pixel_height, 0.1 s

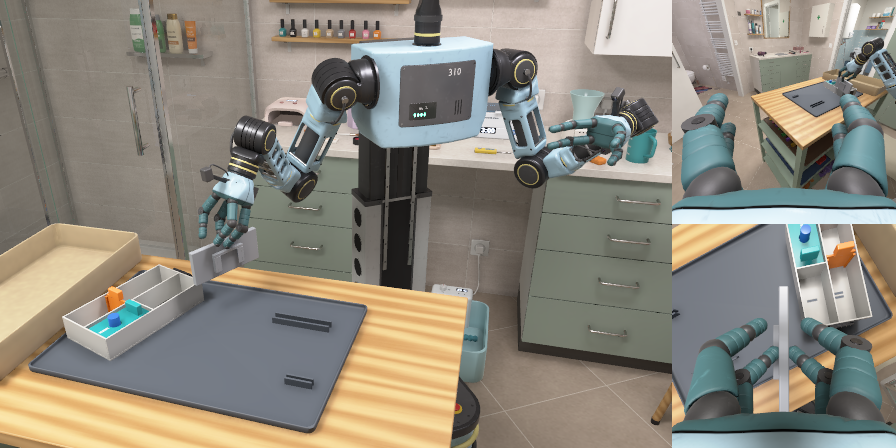R -244 524 1032, -35 84 -41, -72 4 69, 34, tips 19 -25 131, 19 25 131, -19 11 132, -19 -12 132. L 499 366 1122, -78 7 -63, -63 0 78, 112, tips 19 66 131, 19 -66 131, -19 -66 131, -19 66 131. Base. Camera 687, 0 43 90, 100 1 0

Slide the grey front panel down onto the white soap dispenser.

R203232162500550500499t500500500m500484494r500516494 L582144321500500500500 B500500500
